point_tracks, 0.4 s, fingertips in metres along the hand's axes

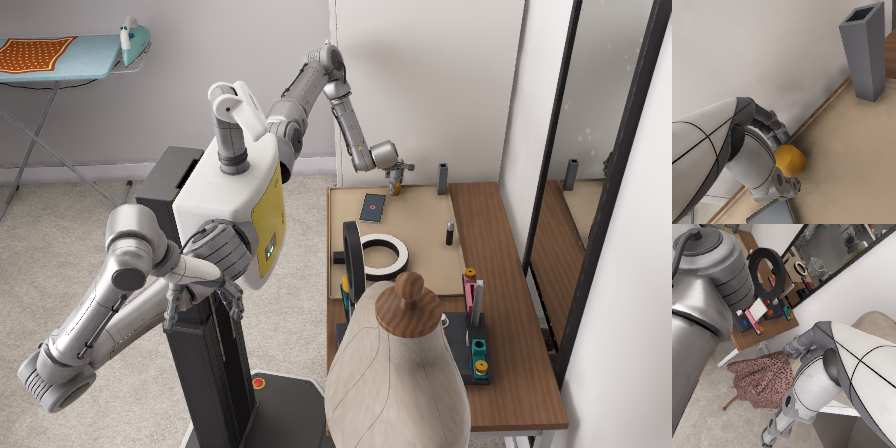R -246 166 1264, -5 88 48, 88 -19 43, 104, tips 9 -10 133, 25 112 135, 7 113 135, -11 113 131. L 205 -132 2401, 4 76 65, -25 64 -73, 52, tips 13 -17 134, 26 -85 135, 7 -85 135, -11 -43 71. Base. Camera 1515, -4 -76 -65
0: (196.2, 258.3, 1.207)
1: (165.8, 323.2, 1.238)
2: (231.6, 306.5, 1.291)
3 thumb: (0.009, -0.010, 0.133)
4 index: (0.025, 0.112, 0.135)
5 middle: (0.007, 0.113, 0.135)
6 ring: (-0.011, 0.113, 0.131)
10: (395.0, 156.1, 2.323)
11: (392.6, 191.0, 2.375)
12: (396.6, 178.4, 2.427)
13 thumb: (0.013, -0.017, 0.134)
14 index: (0.026, -0.085, 0.135)
15 middle: (0.007, -0.085, 0.135)
16 ring: (-0.011, -0.043, 0.071)
base: (0.000, 0.000, 0.000)

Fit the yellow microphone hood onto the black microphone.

0: (196.2, 258.2, 1.207)
1: (165.8, 323.1, 1.238)
2: (231.6, 306.3, 1.291)
10: (395.0, 156.1, 2.323)
11: (392.9, 189.8, 2.380)
12: (396.2, 179.6, 2.422)
13 thumb: (0.015, -0.024, 0.134)
14 index: (0.026, -0.078, 0.135)
15 middle: (0.007, -0.077, 0.135)
16 ring: (-0.011, -0.044, 0.071)
